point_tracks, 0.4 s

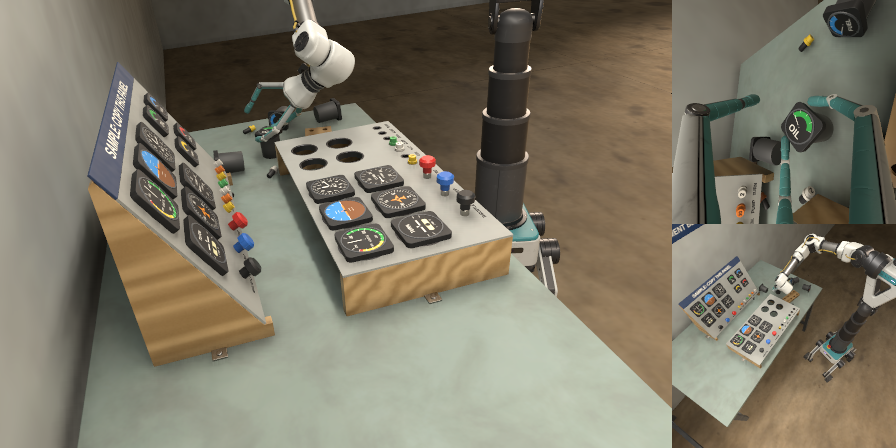R -202 -265 1413, -68 39 62, 61 76 20, 81, tips 0 -48 200, 39 25 199, -39 26 199. Base. Camera 1392, -8 -85 -53
0: (287.4, 100.0, 1.339)
1: (247.0, 108.5, 1.403)
2: (271.4, 139.0, 1.424)
3: (0.000, -0.048, 0.200)
4: (0.039, 0.025, 0.199)
5: (-0.039, 0.026, 0.199)
base: (0.000, 0.000, 0.000)

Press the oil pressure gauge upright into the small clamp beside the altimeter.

0: (287.3, 79.6, 1.310)
1: (246.3, 93.3, 1.374)
2: (274.7, 122.5, 1.395)
3: (0.000, -0.049, 0.200)
4: (0.041, 0.025, 0.199)
5: (-0.041, 0.025, 0.199)
